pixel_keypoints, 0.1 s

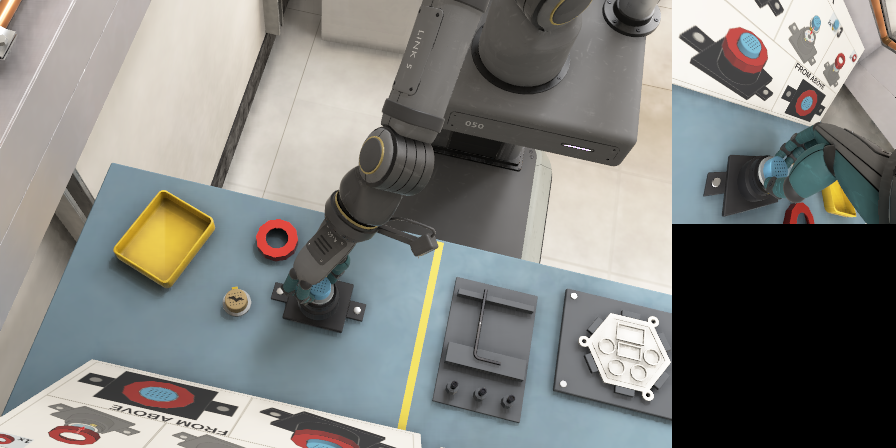R -21 76 915, -2 42 91, -82 51 -26, 23, tips 13 21 104, 18 57 105, 3 55 105. Base. Camera 929, 2 -42 -91

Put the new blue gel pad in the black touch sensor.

R481535504490583501472600506t501505499i500496499m500498499 B500500500
